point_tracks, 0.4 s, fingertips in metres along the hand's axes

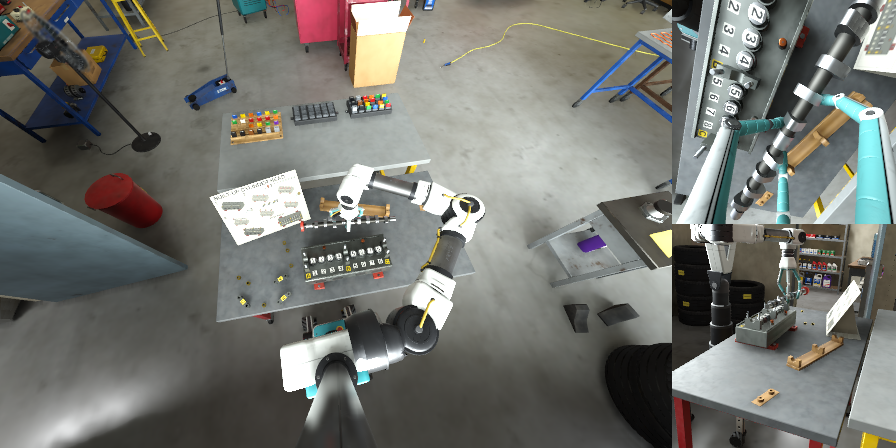R 49 6 1020, 0 40 92, -6 -92 40, 69, tips 0 0 196, 56 26 200, -54 29 200. Base. Camera 1137, 0 -46 -89
0: (346.9, 212.6, 0.910)
1: (346.5, 233.4, 1.002)
2: (344.9, 215.4, 1.038)
3 thumb: (0.000, 0.000, 0.196)
4 index: (0.056, 0.026, 0.200)
5 middle: (-0.054, 0.029, 0.200)
base: (0.000, 0.000, 0.000)

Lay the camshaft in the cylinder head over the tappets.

0: (344.0, 232.7, 0.869)
1: (344.5, 252.8, 0.960)
2: (341.2, 233.3, 0.997)
3 thumb: (0.000, 0.030, 0.180)
4 index: (0.048, 0.007, 0.199)
5 middle: (-0.045, 0.010, 0.199)
